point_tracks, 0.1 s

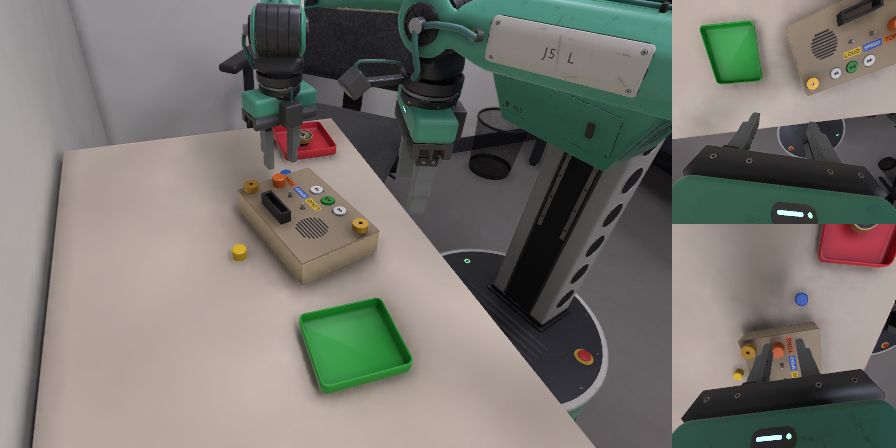R -95 -114 785, -6 77 63, 81 -33 48, 35. L 98 -51 600, -6 77 64, -6 -64 77, 70. Base. Camera 506, 6 -77 -63
0: (278.7, 89.3, 0.709)
1: (265.6, 160.6, 0.772)
2: (293.4, 152.4, 0.798)
10: (426.6, 98.1, 0.523)
11: (403.5, 165.7, 0.634)
12: (416.2, 205.3, 0.565)
base: (0.000, 0.000, 0.000)

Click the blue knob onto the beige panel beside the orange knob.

0: (282.9, 87.1, 0.755)
1: (270.5, 154.6, 0.818)
2: (296.5, 146.8, 0.844)
10: (426.3, 97.8, 0.524)
11: (403.3, 165.6, 0.635)
12: (416.0, 205.0, 0.566)
